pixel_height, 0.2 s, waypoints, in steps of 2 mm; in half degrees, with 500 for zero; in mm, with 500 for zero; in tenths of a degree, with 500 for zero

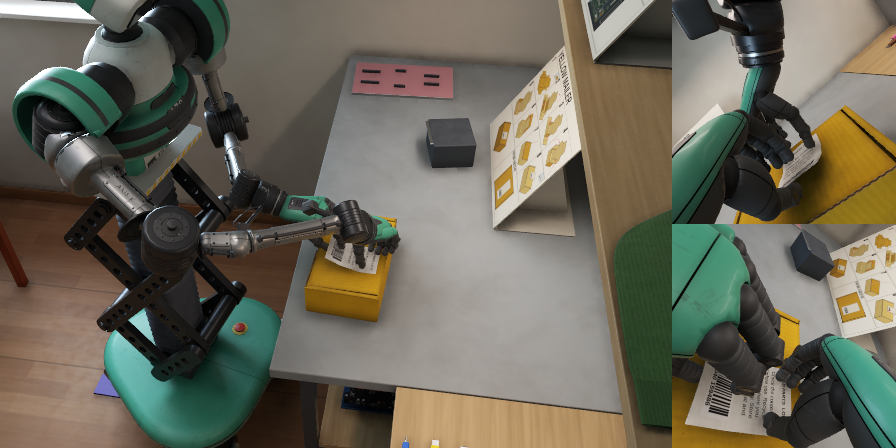R 60 1108 1048, 0 100 0, 51 0 86, 36, tips 15 22 124, 21 72 125, 4 72 125, -12 73 121, -28 75 109. L -15 1090 1064, 53 85 -8, -81 53 24, 24, tips 15 -28 124, 21 -66 125, 4 -66 125, -13 -67 122, -27 -68 109. Base. Camera 2000, -1 70 72, 100 1 0

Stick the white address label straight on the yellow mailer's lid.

R366257443499500501501t500500500i500500500m500500502r500500500l500500500 L330244455500500500501t500501500i500501500m500501500r500500500l500500500 B500500500
